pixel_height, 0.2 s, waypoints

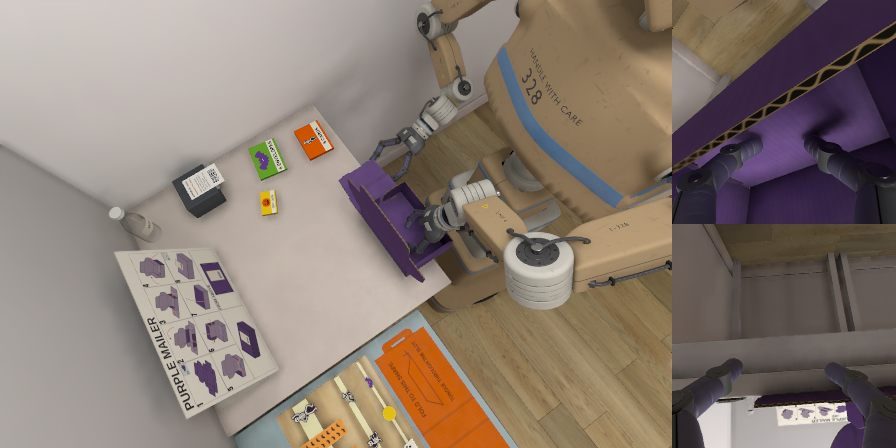R 67 997 533, -72 50 -49, 51 -11 -85, 74, tips 0 -46 146, 0 45 147. L 128 952 303, -44 90 3, -6 1 -100, 37, tips 0 26 145, 0 -27 147. Base. Camera 971, -7 94 34, 100 7 0

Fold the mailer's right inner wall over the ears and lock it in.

R375166004501498500482t500510500i500486499 L408236011499499499514t500505502i500490503 B500499500
